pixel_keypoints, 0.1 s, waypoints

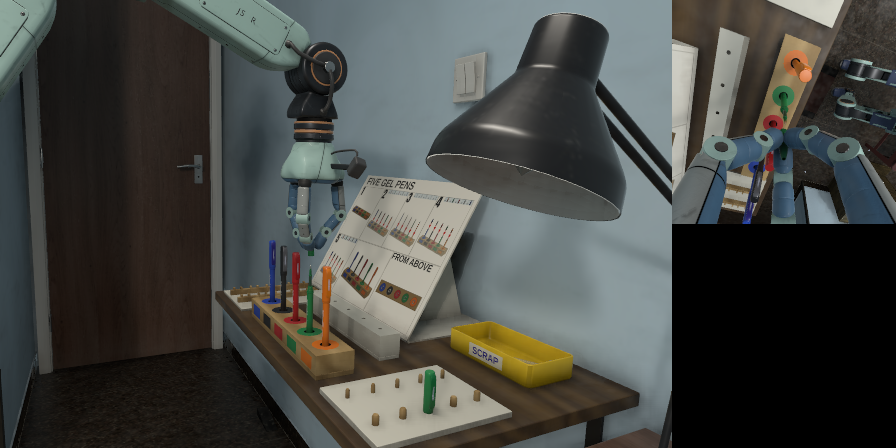R -38 25 775, -3 99 14, -96 1 -27, 4, tips 0 -10 146, 8 4 146, -10 5 146. Base. Camera 309, 2 -99 -13

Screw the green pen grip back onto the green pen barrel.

R476412500481529499469529501t500510494i487494492m515492491
